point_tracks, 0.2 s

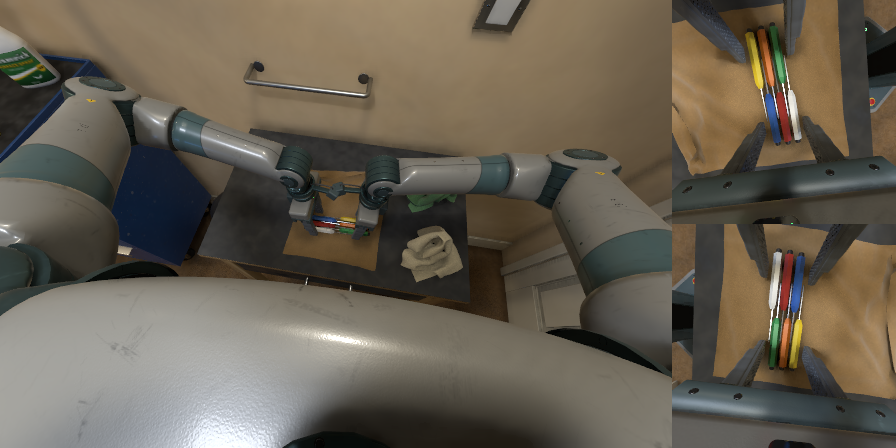R 67 3 751, -12 39 91, 19 -90 40, 66. L -60 -9 758, 12 43 90, -19 89 -40, 66. Base. Camera 1471, 0 -41 -91
0: (366.2, 206.0, 0.641)
1: (354.8, 236.8, 0.733)
2: (359.1, 211.5, 0.768)
10: (306.8, 199.9, 0.650)
11: (312.1, 232.8, 0.740)
12: (318.4, 207.9, 0.775)
base: (0.000, 0.000, 0.000)

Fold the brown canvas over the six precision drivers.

0: (368.6, 212.0, 0.613)
1: (357.5, 241.6, 0.708)
2: (361.3, 218.3, 0.738)
10: (300.5, 203.7, 0.624)
11: (306.5, 235.3, 0.717)
12: (312.5, 212.7, 0.747)
